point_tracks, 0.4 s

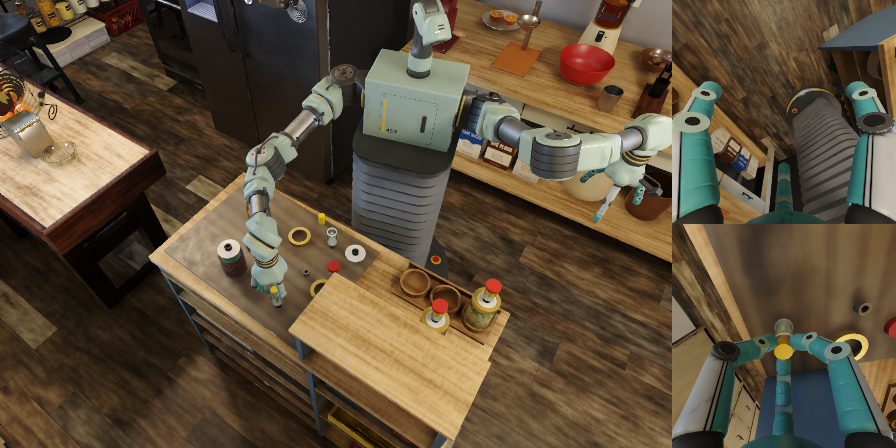R -177 185 1278, 1 62 79, 98 -15 11, 19, tips 0 -17 146, 14 8 146, -16 9 146. L 744 -70 1237, 1 62 79, -58 65 -50, 142, tips 0 82 147, 71 -41 147, -71 -41 147. Base. Camera 1221, -1 -62 -79
0: (267.5, 264.9, 1.183)
1: (266.2, 289.0, 1.276)
2: (279.8, 286.8, 1.280)
3: (0.000, -0.017, 0.146)
4: (0.014, 0.008, 0.146)
5: (-0.016, 0.009, 0.146)
10: (626.8, 166.4, 1.142)
11: (596.6, 216.3, 1.196)
12: (613.0, 179.9, 1.277)
13: (0.000, 0.082, 0.147)
14: (0.071, -0.041, 0.147)
15: (-0.071, -0.041, 0.147)
base: (0.000, 0.000, 0.000)

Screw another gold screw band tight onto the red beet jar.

0: (267.4, 261.9, 1.173)
1: (264.0, 286.8, 1.264)
2: (281.7, 283.9, 1.270)
3: (0.000, -0.023, 0.146)
4: (0.020, 0.011, 0.146)
5: (-0.020, 0.011, 0.146)
10: (626.7, 166.3, 1.142)
11: (596.6, 216.3, 1.196)
12: (613.0, 179.9, 1.277)
